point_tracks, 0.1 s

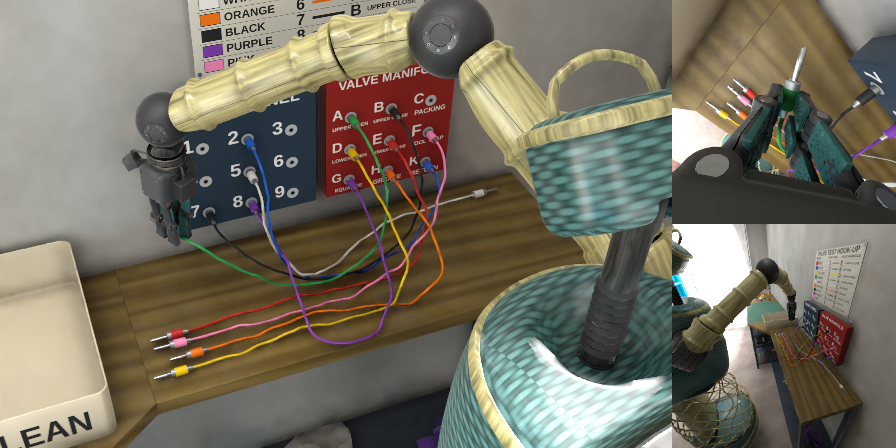R -285 7 1571, -5 75 66, 64 -48 59, 14. Base. Camera 2007, 1 -77 -64
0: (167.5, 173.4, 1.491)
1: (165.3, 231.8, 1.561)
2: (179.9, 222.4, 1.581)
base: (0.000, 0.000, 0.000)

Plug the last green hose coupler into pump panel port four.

0: (173.5, 162.7, 1.489)
1: (174.2, 218.7, 1.565)
2: (183.9, 214.0, 1.575)
